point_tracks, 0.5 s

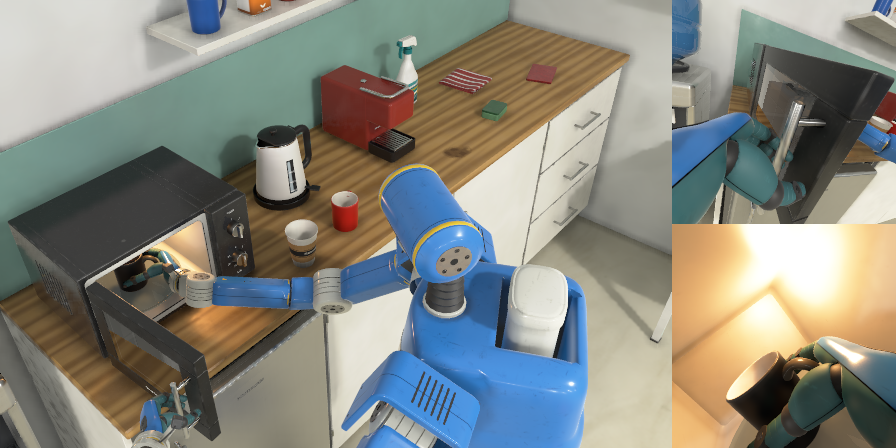R -522 113 1762, -98 15 13, 1 -62 78, 96, tips 15 -12 123, 21 106 124, 4 106 126. L -299 370 1379, 56 1 83, 76 38 -52, 29, tips 15 -25 125, 21 -69 125, 5 -69 125. Base. Camera 2171, -3 -78 -62
0: (176.5, 260.2, 1.746)
1: (126.6, 282.4, 1.716)
2: (137.5, 252.2, 1.807)
3: (0.015, -0.012, 0.123)
4: (0.021, 0.106, 0.124)
5: (0.004, 0.106, 0.126)
10: (139.3, 419.9, 1.280)
11: (194.7, 413.0, 1.367)
12: (178.7, 400.2, 1.392)
13: (0.015, -0.025, 0.125)
14: (0.021, -0.069, 0.125)
15: (0.005, -0.069, 0.125)
base: (0.000, 0.000, 0.000)

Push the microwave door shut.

0: (204.5, 264.9, 1.720)
1: (154.7, 288.2, 1.689)
2: (163.6, 257.2, 1.780)
4: (0.021, 0.106, 0.125)
10: (139.5, 419.7, 1.280)
11: (194.8, 412.8, 1.367)
12: (179.0, 400.0, 1.392)
14: (0.021, -0.070, 0.125)
